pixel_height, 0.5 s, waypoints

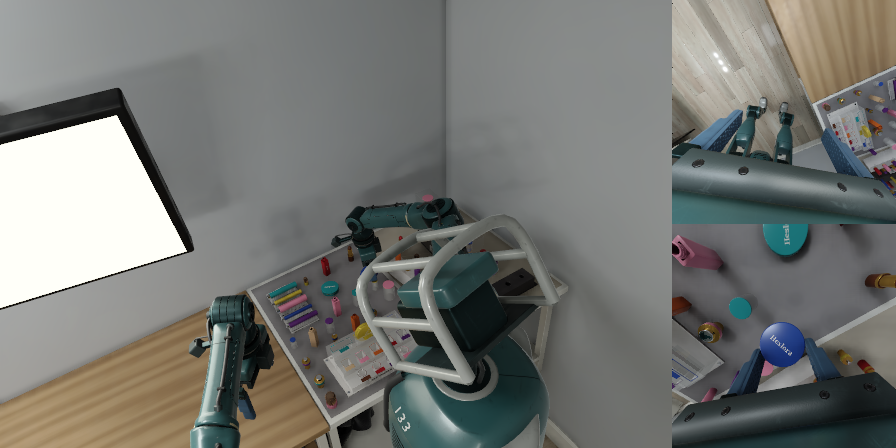R -39 1165 1225, 9 100 2, -15 0 99, 57. L -263 868 618, 0 100 0, 19 0 98, 110. Base. Camera 1253, -8 62 78, 99 13 0

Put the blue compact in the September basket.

R378279112527416454495 L258385385 B500500500
